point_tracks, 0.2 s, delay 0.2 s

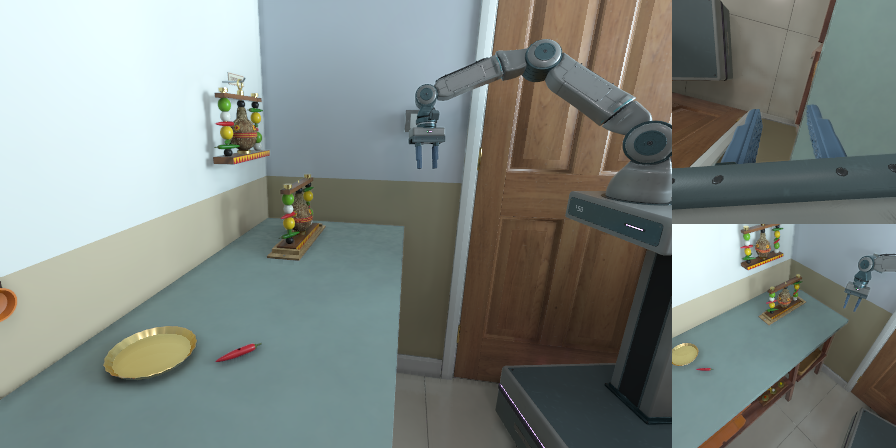R 305 -197 1177, 3 100 4, -99 4 -14, 42. Base. Camera 434, 1 -96 -28
0: (425.5, 127.9, 1.172)
1: (435.0, 164.0, 1.181)
2: (417.3, 164.3, 1.173)
base: (0.000, 0.000, 0.000)

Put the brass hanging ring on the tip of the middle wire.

0: (425.1, 128.2, 1.172)
1: (434.7, 164.3, 1.181)
2: (416.9, 164.5, 1.173)
base: (0.051, 0.000, -0.015)
